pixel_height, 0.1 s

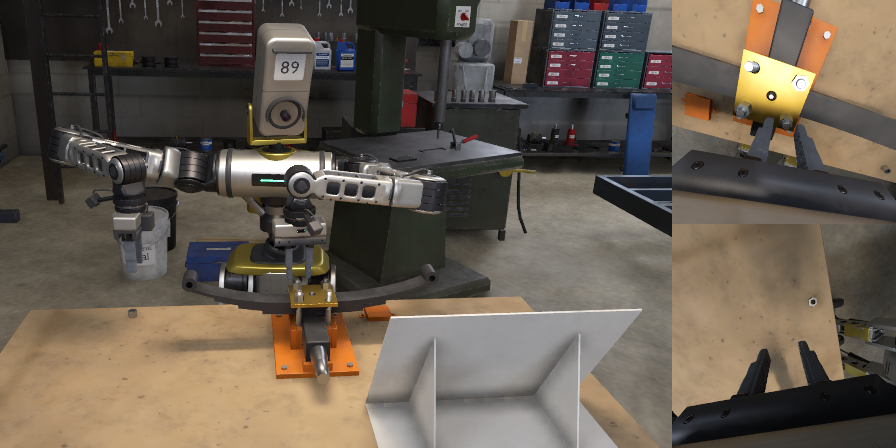R -419 546 1271, 0 100 0, -5 0 100, 40. L -63 563 1281, 0 100 0, -98 0 -21, 30. Base. Camera 720, 1 33 94, 100 -3 0

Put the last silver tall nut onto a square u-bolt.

R133266157500460500500 L313257190500490500500 B500500500
